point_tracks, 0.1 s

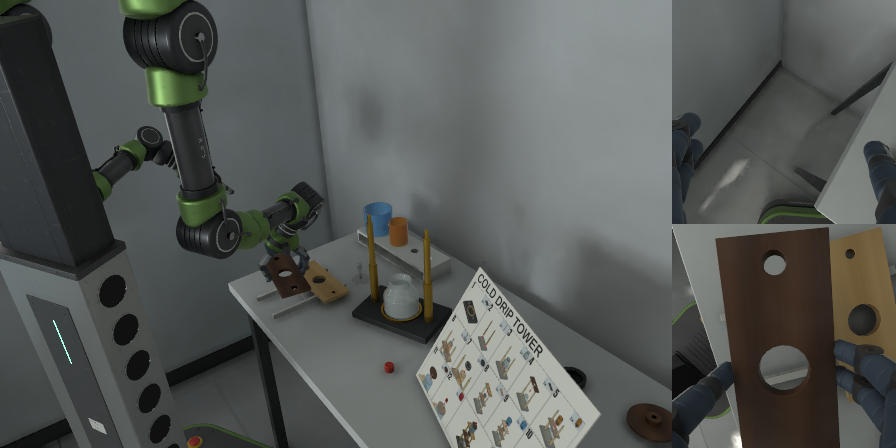R -138 130 1590, 2 76 65, 93 -26 28, 74, tips 0 -46 145, 12 45 147, -12 45 147. L -378 -109 1758, 35 45 82, 88 15 -45, 126, tips 0 75 145, 12 -74 147, -12 -74 147. Base. Camera 1690, -10 -87 -48
0: (280.7, 238.2, 1.512)
1: (267.5, 276.1, 1.577)
2: (300.5, 266.3, 1.603)
3: (0.000, -0.046, 0.145)
4: (0.012, 0.045, 0.147)
5: (-0.012, 0.045, 0.147)
10: (186.2, 165.4, 1.659)
11: (228.0, 189.6, 1.725)
12: (189.8, 183.6, 1.791)
13: (0.000, 0.075, 0.145)
14: (0.012, -0.074, 0.147)
15: (-0.012, -0.074, 0.147)
base: (0.000, 0.000, 0.000)

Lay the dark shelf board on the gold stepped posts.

0: (284.5, 222.4, 1.489)
1: (275.1, 258.8, 1.564)
2: (304.4, 253.7, 1.571)
3: (0.000, -0.022, 0.142)
4: (0.012, 0.025, 0.145)
5: (-0.012, 0.025, 0.145)
10: (186.3, 165.4, 1.659)
11: (228.1, 189.6, 1.725)
12: (189.9, 183.6, 1.791)
